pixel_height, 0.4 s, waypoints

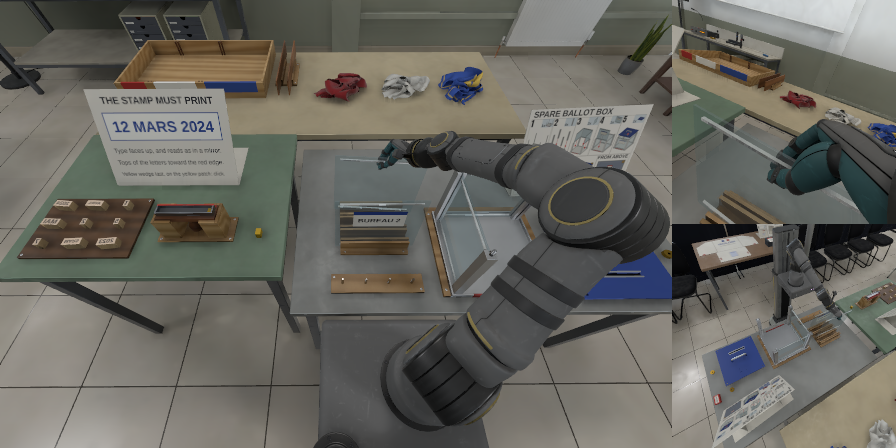R 125 547 565, -50 86 5, -1 -7 100, 0, tips 13 34 104, 17 45 105, 4 44 105. Base. Head 0 56. Camera 819, 0 83 56, 100 0 0

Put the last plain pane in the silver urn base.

R381158291500500500500t502518492i500490496m500493497 B500500500
